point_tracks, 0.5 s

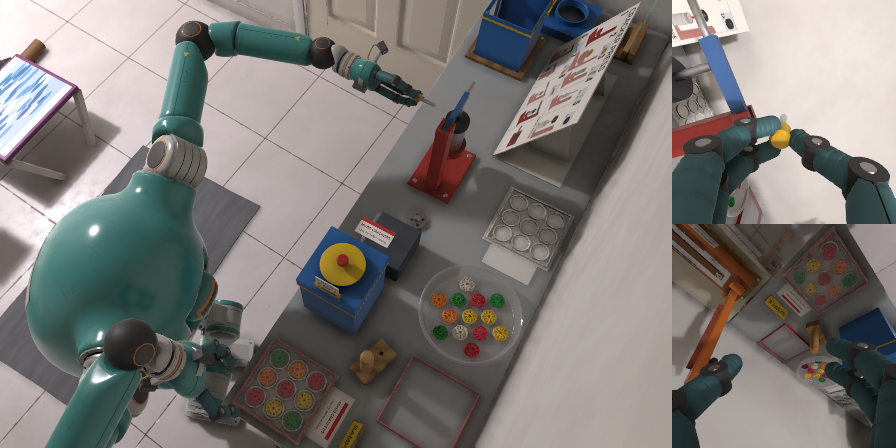R -181 272 1048, 44 45 78, -27 -76 59, 70, tips 0 -44 146, 12 43 146, -12 43 146. L 170 -285 1382, 86 46 -23, -19 -14 -97, 5, tips 0 11 144, 12 -11 146, -12 -10 146. Base. Camera 1440, -2 -44 -90
0: (181.8, 366.0, 0.955)
1: (231.6, 410.5, 1.022)
2: (222.9, 361.4, 1.075)
3: (0.000, -0.044, 0.146)
4: (0.012, 0.043, 0.146)
5: (-0.012, 0.043, 0.146)
10: (364.9, 72.3, 1.410)
11: (411.6, 92.3, 1.370)
12: (412.3, 96.1, 1.394)
13: (0.000, 0.011, 0.144)
14: (0.012, -0.011, 0.146)
15: (-0.012, -0.010, 0.146)
base: (0.000, 0.000, 0.000)

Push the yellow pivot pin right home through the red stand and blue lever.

0: (181.8, 365.9, 0.955)
1: (231.6, 410.6, 1.021)
2: (222.8, 361.3, 1.074)
4: (0.012, 0.042, 0.147)
5: (-0.012, 0.042, 0.147)
10: (366.2, 84.4, 1.448)
11: (413.0, 102.9, 1.413)
12: (410.8, 109.8, 1.428)
13: (0.000, -0.014, 0.130)
14: (0.012, 0.011, 0.135)
15: (-0.012, 0.013, 0.134)
